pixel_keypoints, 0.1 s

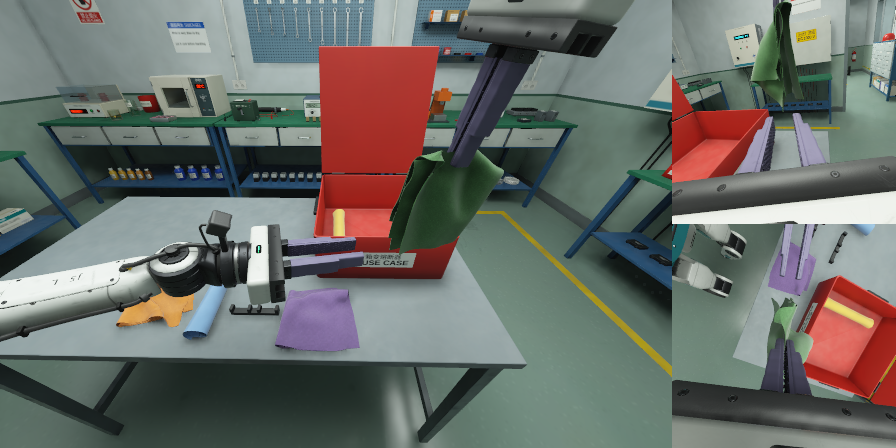R 170 -94 307, -10 74 67, -26 -67 70, 3. L 28 48 389, 96 -6 26, 25 57 -78, 29. Base. Head 0 36. Camera 1317, 0 -81 -59

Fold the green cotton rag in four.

R677231500626401505617392495 L447549505 B500500500 E500501
